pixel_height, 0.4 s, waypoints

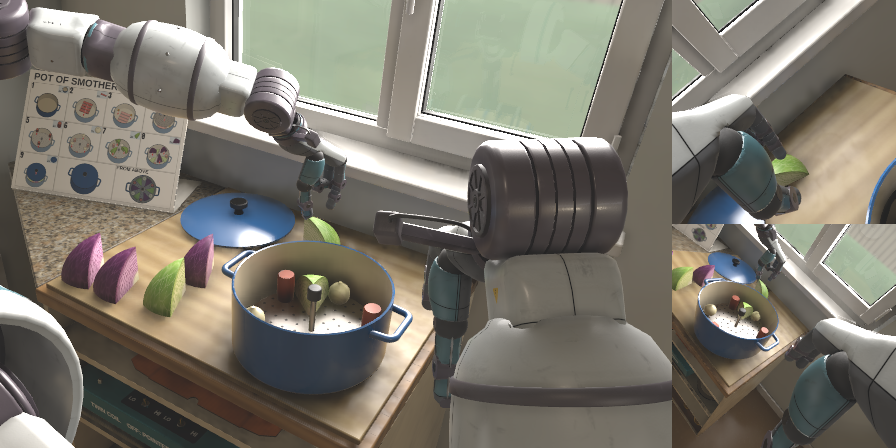R 143 377 462, 0 100 1, 11 -1 99, 119, tips 21 -14 152, 30 130 154, 6 130 154. L 11 508 1003, 0 100 -1, -68 -1 -74, 26, tips 21 -26 153, 22 -90 155, 9 -54 93. Base. Camera 672, 4 48 88, 100 -9 0

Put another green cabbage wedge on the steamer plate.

R441337295500500500500t500500500i500500500m500500500 L319204120502458500501t500500501i500500500m500500500 B500500500
